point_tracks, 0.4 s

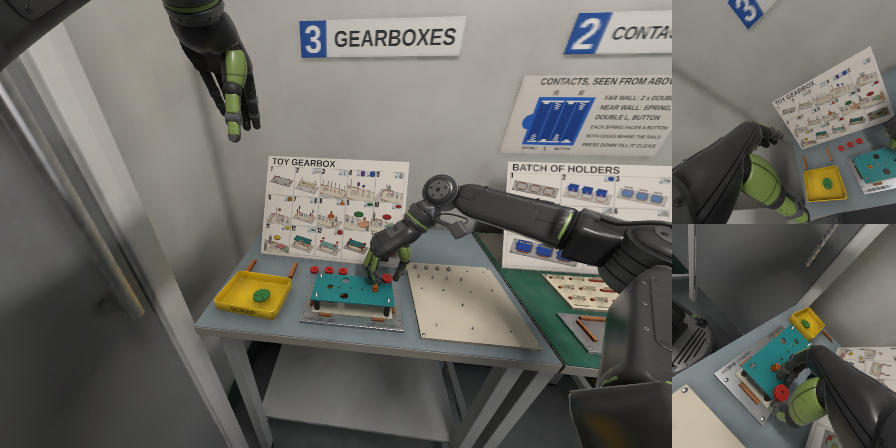R 117 124 561, 1 88 48, -99 7 -11, 29, tips 15 24 125, 24 69 125, 6 69 125, -10 40 66, -21 39 59. L -140 -149 372, 1 87 49, 10 49 -87, 96, tips 15 12 123, 21 -106 124, 4 -106 125, -13 -107 121, -28 -104 102. Base. Camera 445, 0 -87 -50
0: (390.6, 231.9, 0.504)
1: (395.8, 275.3, 0.564)
2: (375.2, 277.4, 0.559)
3: (0.015, 0.024, 0.125)
4: (0.024, 0.069, 0.125)
5: (0.006, 0.069, 0.125)
6: (-0.010, 0.040, 0.066)
7: (-0.021, 0.039, 0.059)
10: (225.9, 27.1, 0.314)
11: (233.6, 132.0, 0.322)
12: (251.4, 121.4, 0.423)
13: (0.015, 0.012, 0.123)
14: (0.021, -0.106, 0.124)
15: (0.004, -0.106, 0.125)
16: (-0.013, -0.107, 0.121)
17: (-0.028, -0.104, 0.102)
base: (0.000, 0.000, 0.000)

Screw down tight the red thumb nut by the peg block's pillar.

0: (390.8, 232.2, 0.504)
1: (394.6, 275.7, 0.564)
2: (377.5, 277.5, 0.559)
3: (0.015, 0.030, 0.124)
4: (0.024, 0.066, 0.125)
5: (0.007, 0.065, 0.125)
10: (226.0, 26.3, 0.312)
11: (233.7, 131.6, 0.321)
12: (251.6, 121.1, 0.421)
16: (-0.013, -0.106, 0.121)
17: (-0.028, -0.103, 0.103)
